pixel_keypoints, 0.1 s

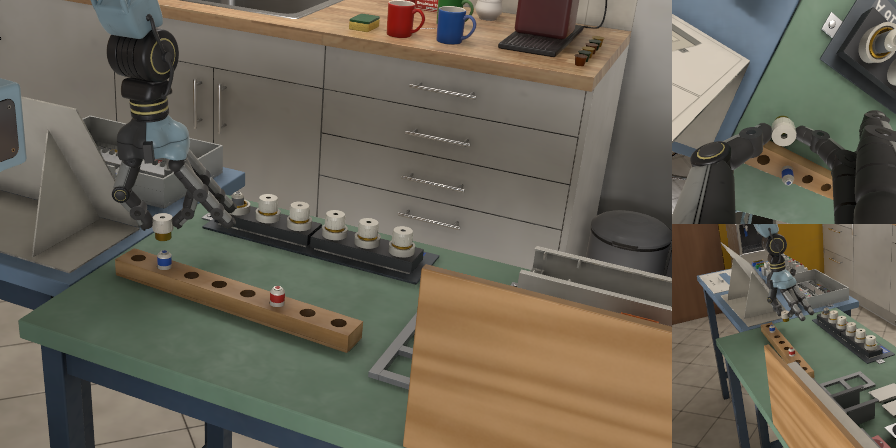R -288 -13 1571, 3 90 43, 100 -5 3, 28, tips 0 -27 175, 30 109 169, 0 24 177, -30 110 169. Camera 742, 5 -90 -43

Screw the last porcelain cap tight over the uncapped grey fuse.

R318341486315446486336444486t500511496i500500499m500483494r500499501
